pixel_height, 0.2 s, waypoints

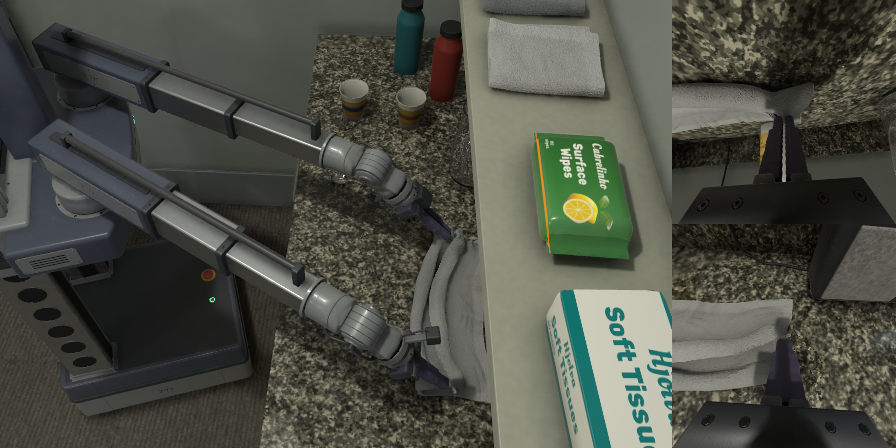R 183 1126 471, 63 77 -9, -13 0 -99, 0. L 222 1115 811, 67 73 -14, 21 0 98, 3. Camera 1174, -1 80 60, 100 1 0

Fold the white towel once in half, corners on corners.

R440379056499500495500 L443229065499500497502
